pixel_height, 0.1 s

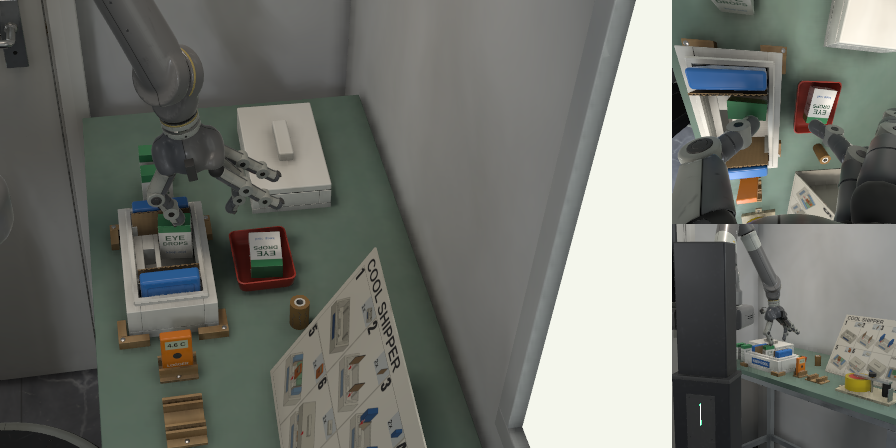R -162 1263 1354, 15 99 3, 97 -15 20, 67, tips 0 -46 176, 30 125 157, 0 45 178, -30 119 162. Base. Camera 1394, 3 69 72, 100 -4 0

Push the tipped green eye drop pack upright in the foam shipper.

R202206131500500499504t500497501i500499500m500500500r500506494 B500500500
